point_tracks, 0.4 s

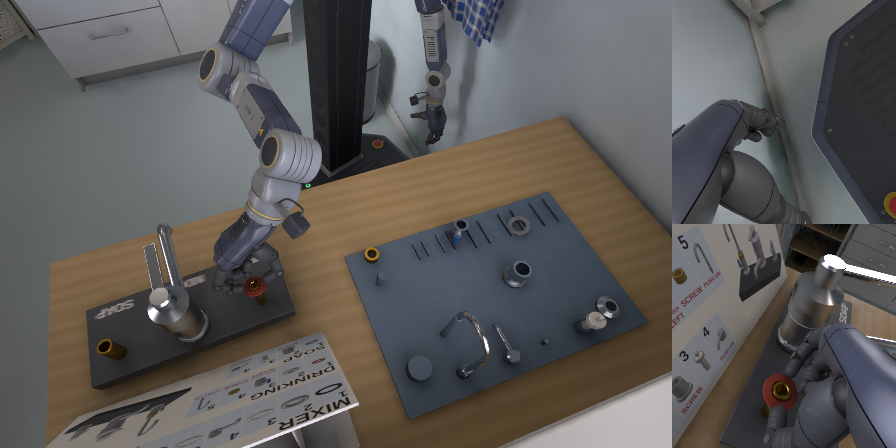R -137 105 641, 13 74 65, -93 32 -18, 18, tips 17 22 107, 17 68 108, 6 43 73, -10 41 65, -21 39 59. L 319 -357 1442, -29 10 95, -53 -85 -7, 96, tips 15 12 123, 21 -106 124, 4 -106 125, -13 -107 122, -28 -104 102. Base. Camera 1505, 0 -50 -86
0: (230.9, 233.8, 0.562)
1: (264.2, 282.0, 0.644)
2: (241.9, 290.1, 0.637)
3: (0.017, 0.022, 0.107)
4: (0.017, 0.068, 0.108)
5: (0.006, 0.043, 0.073)
6: (-0.010, 0.041, 0.065)
7: (-0.021, 0.039, 0.059)
10: (437.2, 116.4, 1.328)
11: (412.0, 114.7, 1.438)
12: (427.8, 141.4, 1.446)
13: (0.015, 0.012, 0.123)
14: (0.021, -0.106, 0.124)
15: (0.004, -0.106, 0.125)
16: (-0.013, -0.107, 0.122)
17: (-0.028, -0.104, 0.102)
base: (0.000, 0.000, 0.000)

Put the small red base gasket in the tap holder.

0: (237.1, 245.6, 0.597)
1: (267.8, 290.0, 0.679)
2: (247.1, 297.6, 0.672)
4: (0.018, 0.067, 0.108)
5: (0.006, 0.043, 0.072)
